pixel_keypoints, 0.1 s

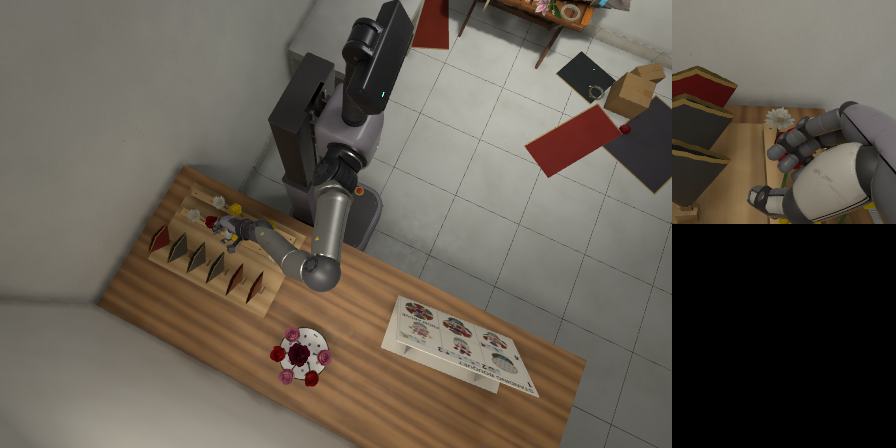R -372 39 1250, -53 52 67, -57 -80 17, 22, tips 12 22 105, 18 57 105, 4 57 105, -11 57 102. Base. Camera 1427, 1 -23 -97

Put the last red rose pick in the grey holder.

R404487518391516523386498521t500500500i500500500r501500499 B500500500
